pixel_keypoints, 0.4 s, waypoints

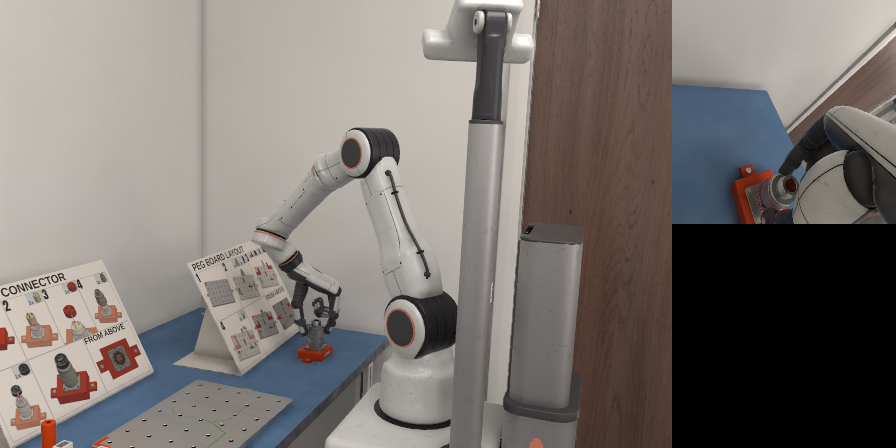R -52 275 1737, -4 99 15, 94 -2 34, 24, tips 21 34 177, 21 98 178, 9 61 100, -14 57 87, -31 57 79. Base. Camera 614, 3 -99 -15

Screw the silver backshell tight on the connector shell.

R481587499475657490483648509t500501500i500501500m499500505r500500504l501500503 B500500500
